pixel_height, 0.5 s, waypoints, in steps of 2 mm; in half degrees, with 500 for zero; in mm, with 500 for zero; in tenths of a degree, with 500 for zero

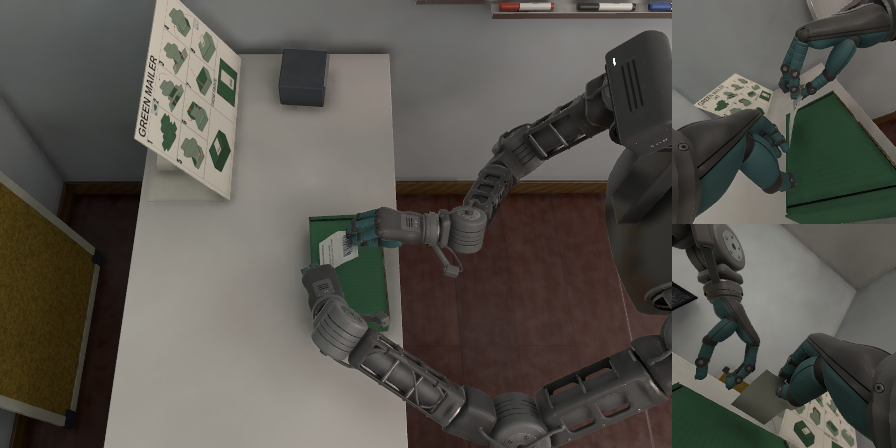R 33 1194 551, -82 57 1, -57 -82 0, 0, tips 15 41 123, 21 52 125, 4 53 124, -12 47 121. L -21 1242 461, -4 99 16, 29 16 -94, 32, tips 15 -23 124, 21 -70 125, 4 -70 125, -13 -71 122. Base. Camera 2147, 0 90 44, 100 0 0

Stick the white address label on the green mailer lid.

R363246456500500500500t499508497i500493497m499497499r499500499 L326278452500500500501t500501500i500500500m500499500r500500500 B500500500
